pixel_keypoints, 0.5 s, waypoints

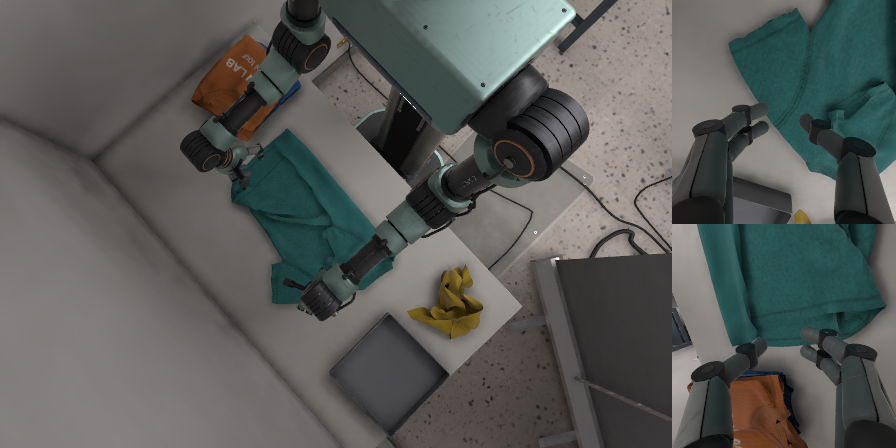R -224 -161 1264, 30 0 95, -75 61 24, 36, tips 0 -27 146, 12 26 146, -12 26 147. L -60 171 1231, -13 5 99, 42 -90 10, 33, tips 0 26 145, 12 -25 147, -12 -25 146. Base. Camera 1322, 0 -10 -99

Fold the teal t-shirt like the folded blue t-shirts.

R390400493418406497405419493t500510498i500492499m500491499 L474605496475586496466608496t500497500i500503499m500503499 B500500500
